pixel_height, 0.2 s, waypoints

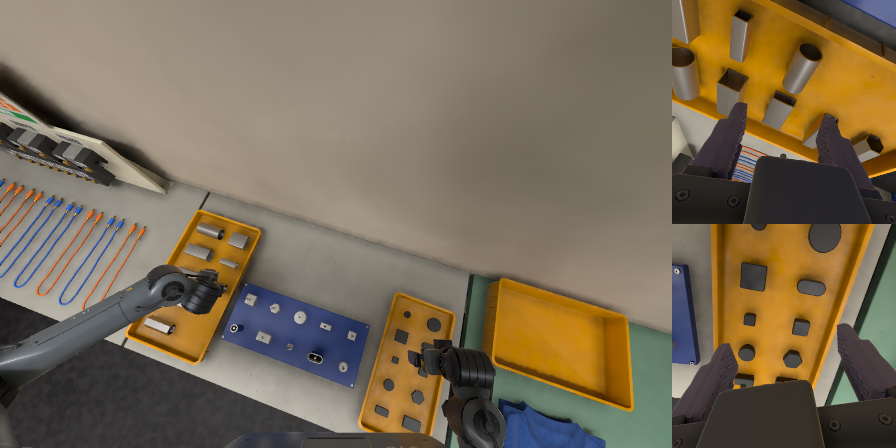R 249 768 -76, 0 100 0, 100 0 0, 94. L -394 816 119, -38 89 26, -17 21 -96, 66. Base. Head 0 69. Camera 941, 0 93 36, 100 0 0

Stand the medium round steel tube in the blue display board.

R430356173 L206282112492508516500 B500500500
